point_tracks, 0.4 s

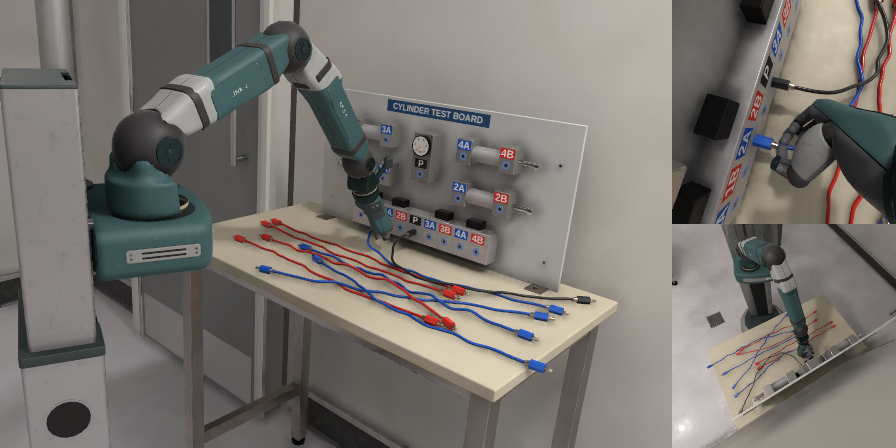R 105 15 1621, -5 33 94, 44 85 -27, 0, tips 18 36 106, 20 50 107, 7 45 62. Base. Camera 1396, 5 -95 -31
0: (381.3, 212.8, 1.508)
1: (373.8, 225.3, 1.624)
2: (377.4, 232.0, 1.618)
3: (0.018, 0.036, 0.106)
4: (0.020, 0.050, 0.107)
5: (0.007, 0.045, 0.062)
base: (0.000, 0.000, 0.000)

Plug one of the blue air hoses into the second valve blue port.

0: (380.4, 212.7, 1.506)
1: (372.9, 225.3, 1.622)
2: (376.5, 231.9, 1.617)
3: (0.021, 0.060, 0.089)
4: (0.024, 0.027, 0.088)
5: (0.007, 0.045, 0.063)
base: (0.001, 0.000, -0.001)
